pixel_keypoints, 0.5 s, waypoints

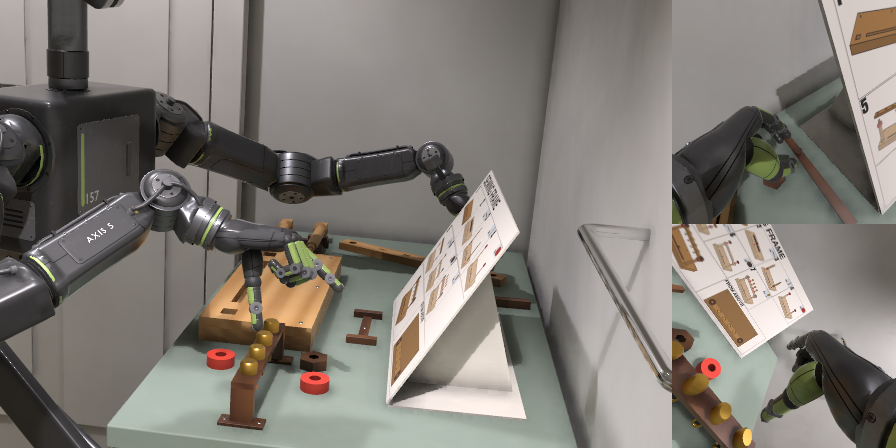R -51 105 1157, 42 91 -5, 91 -41 11, 72, tips 15 -12 123, 15 105 124, 6 43 75, -10 40 66, -22 39 60. L 252 77 1648, -19 97 -12, -94 -14 31, 32, tips 15 -24 124, 24 -70 126, 6 -71 125, -10 -40 66, -22 -39 60. Base. Camera 547, 7 -96 -25

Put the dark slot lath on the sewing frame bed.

R423494500431637500490596500t500500500i501500500m500500500r500501500l500501500 L639495496617585495639590497t500495500i500506500m500505500r500500500l500500500
